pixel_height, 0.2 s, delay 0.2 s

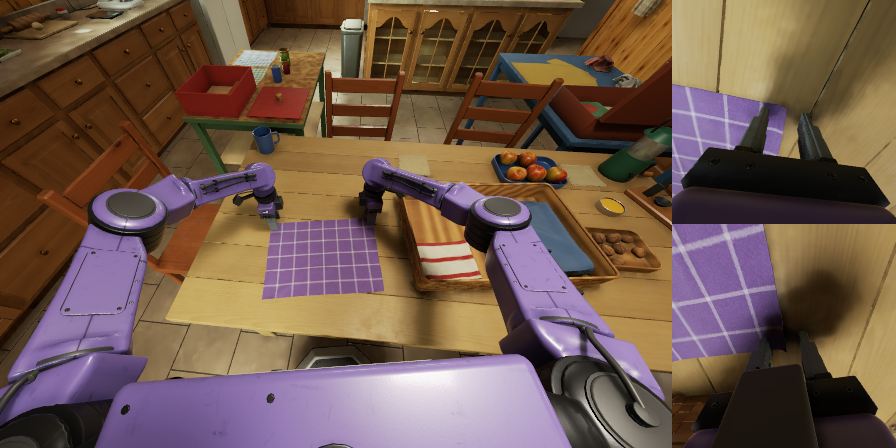R 123 667 491, 0 100 -6, -6 6 100, 42. L -223 667 470, 0 100 -7, -6 7 100, 42. Base. Camera 686, 0 82 57, 100 0 0

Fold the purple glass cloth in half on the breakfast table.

R368217014 L274222013 B500500500
